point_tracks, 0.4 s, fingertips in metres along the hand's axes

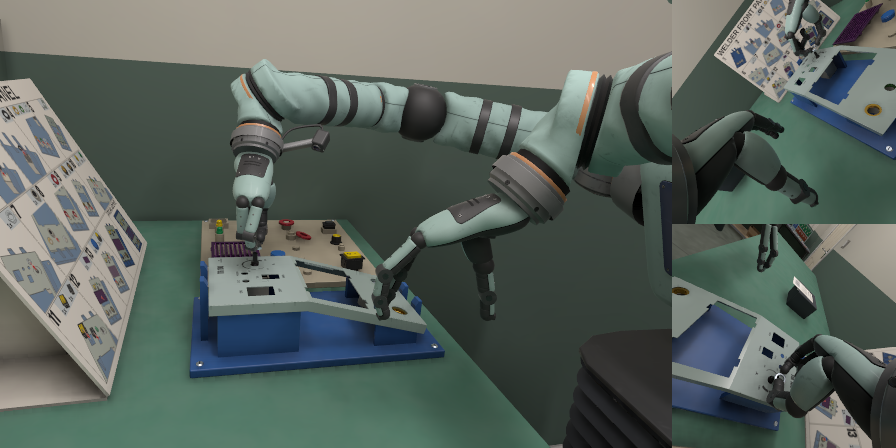R -99 30 604, -7 95 30, -9 29 -95, 4, tips 15 26 91, 15 48 91, 5 38 52. L 90 75 449, -10 95 29, 99 8 9, 81, tips 13 10 103, 17 -88 105, 3 -88 105. Base. Camera 294, 7 -95 -29
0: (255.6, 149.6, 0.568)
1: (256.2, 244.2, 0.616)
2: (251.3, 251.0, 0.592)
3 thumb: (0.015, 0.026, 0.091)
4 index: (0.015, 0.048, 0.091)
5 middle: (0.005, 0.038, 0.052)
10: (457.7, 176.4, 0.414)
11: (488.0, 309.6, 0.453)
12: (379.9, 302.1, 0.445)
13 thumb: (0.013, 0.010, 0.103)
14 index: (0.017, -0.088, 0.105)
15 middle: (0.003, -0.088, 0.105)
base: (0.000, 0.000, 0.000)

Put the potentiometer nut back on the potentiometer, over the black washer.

0: (253.8, 150.6, 0.565)
1: (253.9, 246.1, 0.611)
2: (249.9, 251.9, 0.591)
3 thumb: (0.016, 0.033, 0.088)
4 index: (0.016, 0.043, 0.088)
5 middle: (0.005, 0.038, 0.053)
10: (458.0, 176.3, 0.414)
11: (488.2, 309.4, 0.454)
12: (380.1, 301.9, 0.445)
